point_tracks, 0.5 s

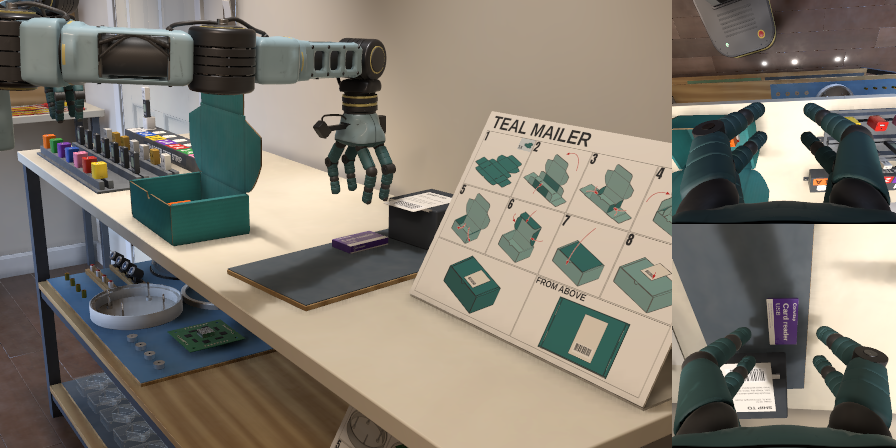R 40 -59 1442, 0 96 28, -61 -22 76, 67, tips 18 -42 131, 19 42 131, -19 42 131, -19 -42 131. L -535 -220 1670, 1 96 28, -49 -24 84, 39, tips 18 28 131, 19 -28 131, -19 -27 131, -19 28 131. Base. Camera 1275, -1 -96 -28
0: (358.8, 118.8, 1.409)
1: (374.9, 193.4, 1.409)
2: (342.7, 183.8, 1.475)
3: (0.018, -0.042, 0.131)
4: (0.019, 0.042, 0.131)
5: (-0.019, 0.042, 0.131)
6: (-0.019, -0.042, 0.131)
10: (59.2, 50.3, 1.636)
11: (61.8, 110.0, 1.695)
12: (68.4, 113.9, 1.645)
13: (0.018, 0.028, 0.131)
14: (0.019, -0.028, 0.131)
15: (-0.019, -0.027, 0.131)
16: (-0.019, 0.028, 0.131)
base: (0.000, 0.000, 0.000)

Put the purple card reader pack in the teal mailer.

0: (359.1, 167.4, 1.432)
1: (375.5, 240.9, 1.431)
2: (343.1, 229.2, 1.499)
3: (0.018, -0.043, 0.131)
6: (-0.019, -0.043, 0.131)
10: (59.6, 50.5, 1.637)
11: (62.1, 110.1, 1.695)
12: (68.8, 114.0, 1.645)
13: (0.018, 0.027, 0.131)
14: (0.019, -0.027, 0.132)
